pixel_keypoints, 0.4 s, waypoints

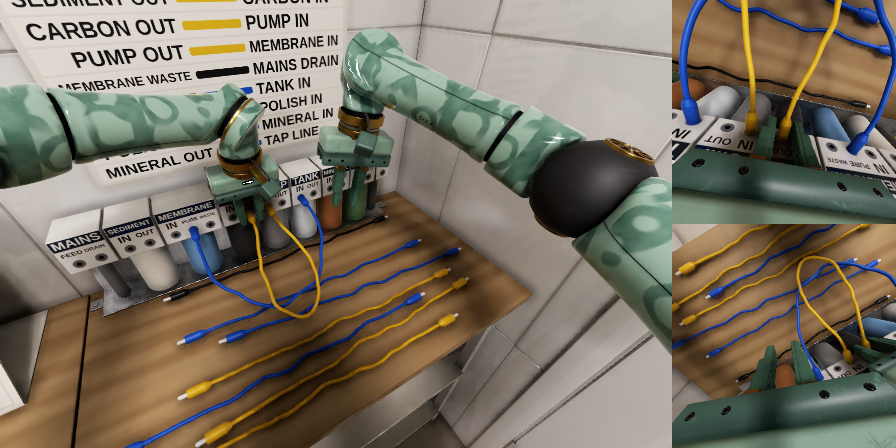R 16 -46 516, -15 80 58, -96 3 -29, 21. L -168 -16 573, -10 66 75, -87 30 -38, 22. Base. Head -5 39. Camera 489, 0 -78 -63

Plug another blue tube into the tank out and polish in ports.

R525362500522459503500459505 L406411492402489491426479495 B500500500 E499501
